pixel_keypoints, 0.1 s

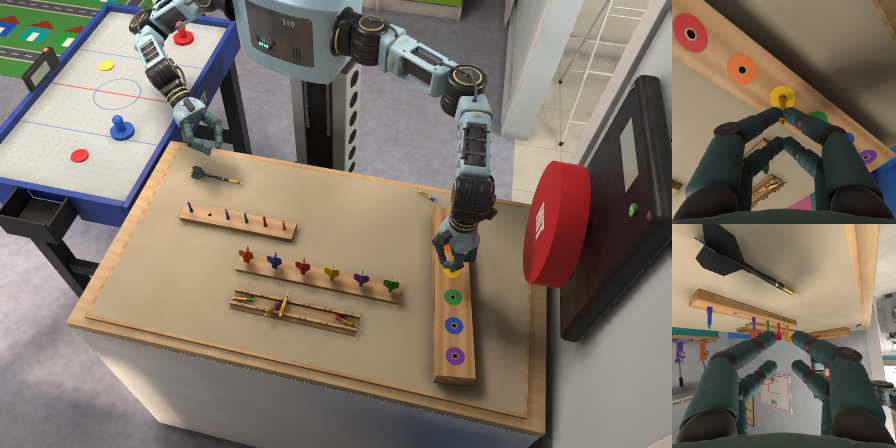R -322 -206 1407, 57 82 4, 77 -55 33, 15, tips 19 -16 131, 19 16 131, -19 16 131, -19 -16 131. L 257 77 1199, 0 60 80, 51 69 -51, 0, tips 18 6 131, 19 -9 131, -19 -5 130, -19 5 130. Base. Camera 1142, 0 -58 -81

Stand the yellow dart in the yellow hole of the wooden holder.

R350324500372385501381377499t500500500i500500500m500500500r500500500 L622499505613552504611541505t500485492i500524487m500519489r500481489 B500500500
